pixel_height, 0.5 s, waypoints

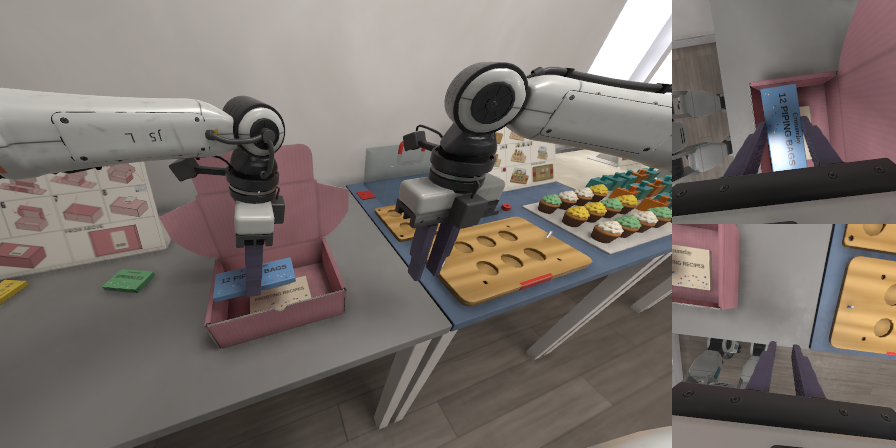R 153 293 264, 1 100 0, 96 0 29, 26. L -153 322 275, -19 98 -8, -32 2 95, 56. Base. Camera 440, 0 60 80, 100 0 0

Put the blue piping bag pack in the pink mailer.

R424268147500500500500 L271267117501503500489 B500500500
